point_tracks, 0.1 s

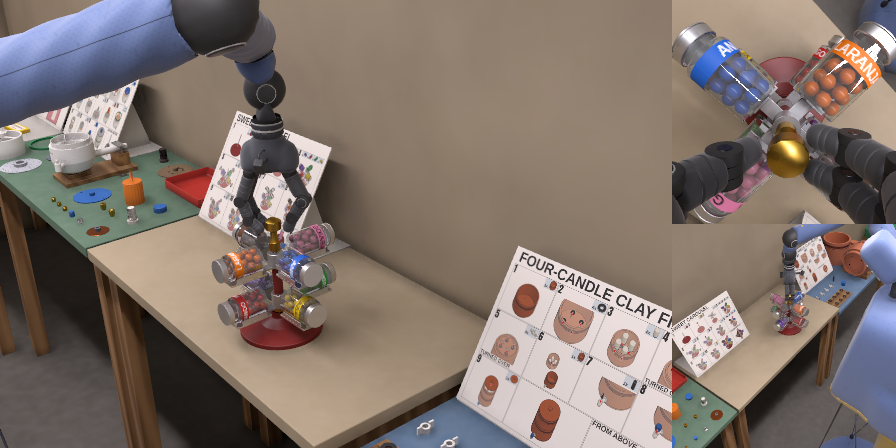R -119 -4 1632, 4 91 41, -97 -6 22, 33, tips 0 -29 176, 15 27 178, -15 27 178. Base. Camera 899, -5 -91 -41
0: (269.0, 162.6, 1.583)
1: (286.4, 221.7, 1.626)
2: (260.2, 220.1, 1.637)
3: (0.000, -0.029, 0.176)
4: (0.015, 0.027, 0.178)
5: (-0.015, 0.027, 0.178)
base: (0.000, 0.000, 0.000)

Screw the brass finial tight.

0: (268.6, 162.1, 1.584)
1: (286.6, 218.8, 1.637)
2: (259.6, 222.2, 1.628)
5: (-0.015, 0.026, 0.178)
